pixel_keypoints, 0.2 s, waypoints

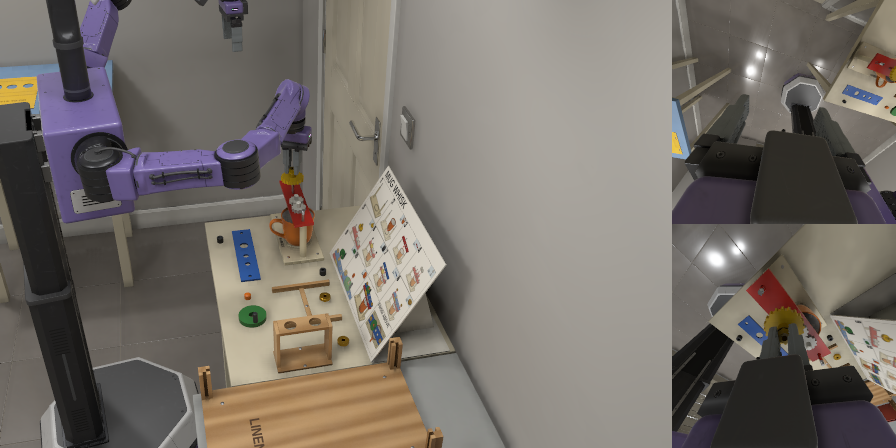R -118 -151 1988, -3 82 57, 97 16 -18, 15. L -298 -530 2125, -3 82 57, 35 54 -76, 94. Base. Camera 1227, 3 -82 -57

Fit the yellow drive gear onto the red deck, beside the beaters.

R457358500454416499460417500 L394164500 B500500500
